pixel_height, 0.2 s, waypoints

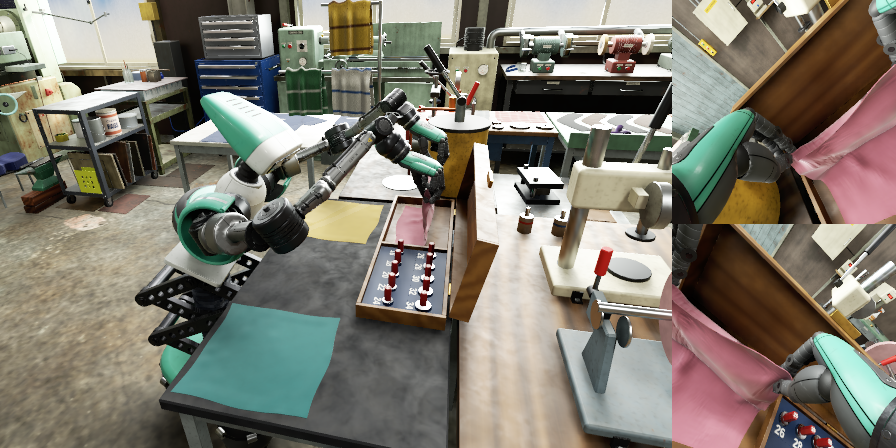R 224 462 990, 16 99 -4, 98 -16 -14, 0, tips 14 40 126, 24 49 125, 7 53 127, -10 43 56, -22 42 51. L 276 449 1179, 15 99 -4, -91 16 38, 0, tips 14 -46 122, 24 -53 126, 5 -52 125, -10 -43 56, -22 -42 51. Base. Camera 606, -2 47 88, 100 3 0

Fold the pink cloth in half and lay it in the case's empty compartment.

R432201132500500503500t502523491i497490496m498488494r500499500l500500501 L437169145501500502500t502488495i497511496m500507496r500500500l500500500 B500500500
